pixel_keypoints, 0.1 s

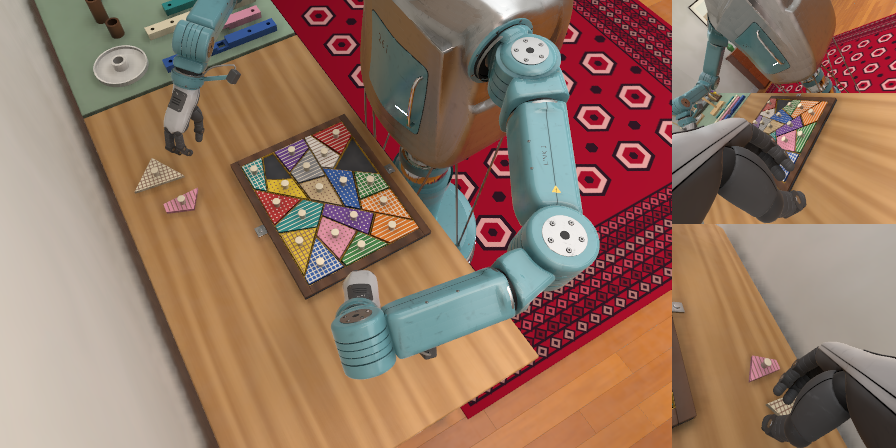R -315 -177 1123, 2 48 88, -52 75 -40, 25, tips 15 27 124, 21 66 125, 4 67 125. L 44 144 837, 2 48 87, 7 87 -48, 25, tips 15 -27 125, 21 -67 126, 4 -66 126. Base. Camera 986, -1 -48 -88

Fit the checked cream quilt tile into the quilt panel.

R310328497335373497321393497t500500500i500500500m500500500 L528588500527647502524612499t500500500i500499500m500500500 B500500500
